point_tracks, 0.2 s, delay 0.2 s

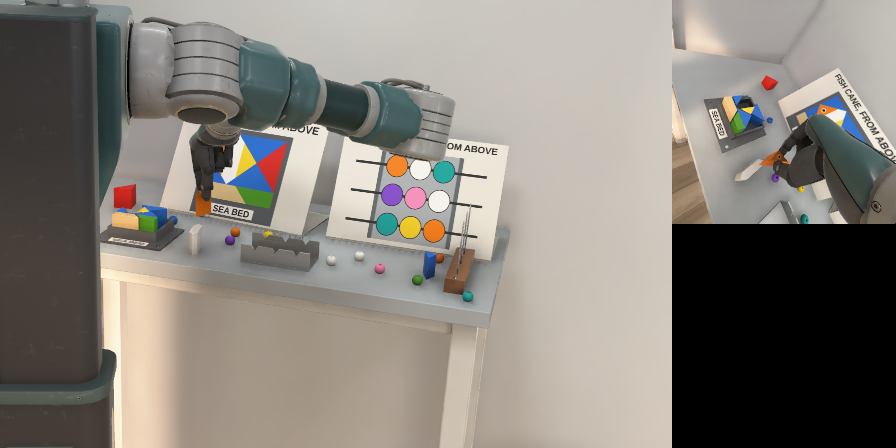R -226 -57 1645, -6 94 33, -36 -33 87, 2, tips 15 35 124, 16 58 125, 7 45 63, -10 42 56, -22 42 51. Base. Camera 606, 6 -94 -33
0: (204.2, 121.1, 1.605)
1: (204.6, 191.5, 1.635)
2: (201.5, 187.7, 1.654)
3: (0.015, 0.035, 0.124)
4: (0.016, 0.058, 0.125)
5: (0.007, 0.045, 0.063)
6: (-0.010, 0.042, 0.056)
7: (-0.022, 0.042, 0.051)
base: (0.000, 0.000, 0.000)

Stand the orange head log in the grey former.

0: (146.3, 110.8, 1.649)
1: (149.6, 179.1, 1.682)
2: (142.9, 176.3, 1.695)
3: (0.016, 0.045, 0.120)
4: (0.018, 0.046, 0.121)
6: (-0.011, 0.042, 0.056)
